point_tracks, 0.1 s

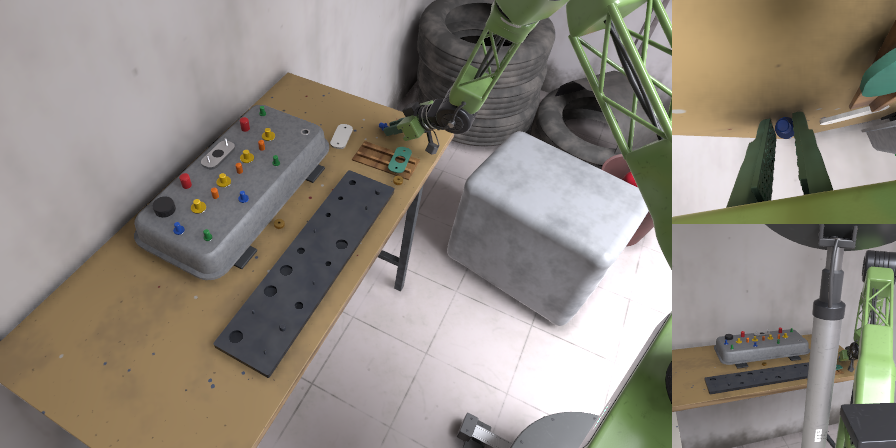R 142 -259 1406, -62 5 78, -59 62 -51, 19. Camera 933, 0 -63 -77
0: (419.7, 119.0, 1.312)
1: (390.7, 124.6, 1.416)
2: (382.9, 132.2, 1.395)

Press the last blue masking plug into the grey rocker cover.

0: (418.3, 119.3, 1.315)
1: (389.5, 124.7, 1.418)
2: (381.7, 132.3, 1.398)
